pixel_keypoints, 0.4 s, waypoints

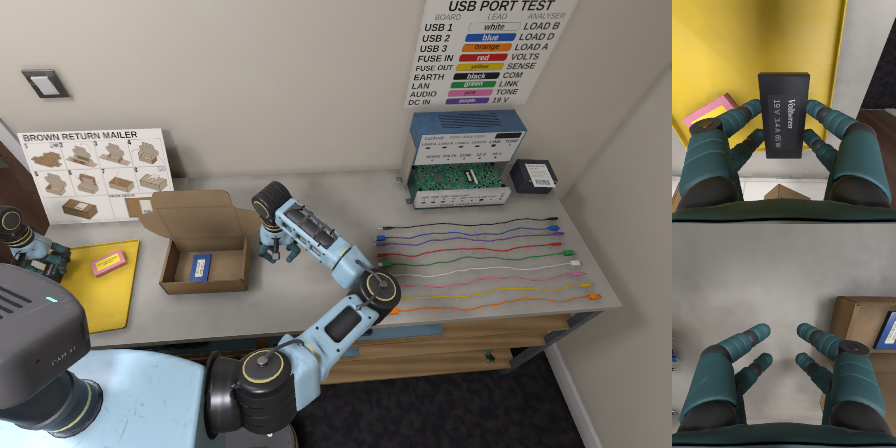R -150 80 982, -3 60 80, -100 5 -7, 26, tips 19 -21 131, 19 21 131, -19 21 131, -19 -21 131. L -808 119 1033, -3 60 80, -99 8 -10, 40, tips 19 28 131, 19 -29 131, -19 -28 131, -19 28 131. Base. Camera 1849, 3 -60 -80

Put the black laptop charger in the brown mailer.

R440503500451541500437543500t500500500i500500501m500500501r500500500 L216509465234547469250546467t500487497i500520494m500520494r500480494 B500500500
